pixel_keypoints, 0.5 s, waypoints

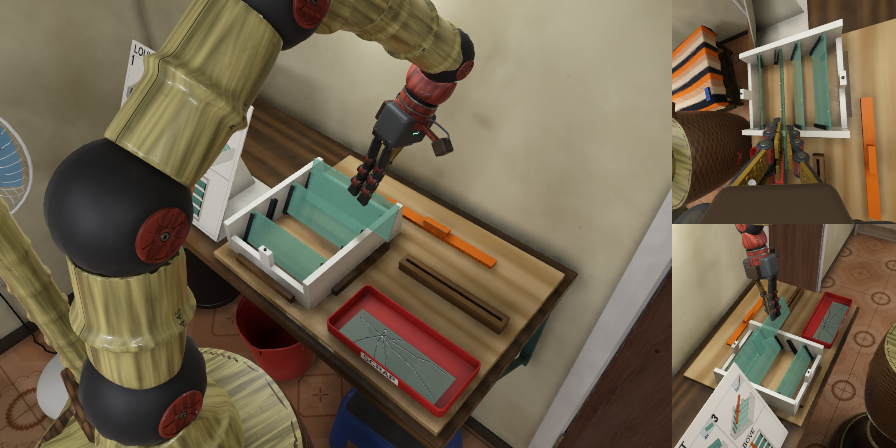R 50 -61 980, -42 69 59, 65 -23 73, 4. Camera 851, -3 -70 -72

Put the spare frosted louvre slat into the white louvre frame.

R529362559492437546498436543
